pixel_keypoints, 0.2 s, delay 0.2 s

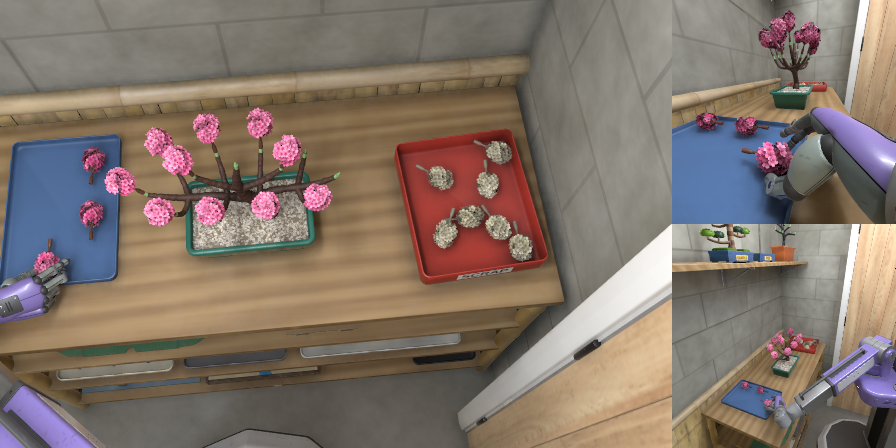R -565 90 1357, 15 -39 91, 96 -16 -23, 52, tips 15 15 122, 23 89 123, 6 74 123, -9 31 78, -18 32 70. Base. Camera 2053, 0 -39 -92

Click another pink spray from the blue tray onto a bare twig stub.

R175610491199568490221562494t501519496i499490501m500487496r500498494l502499493 B500500500
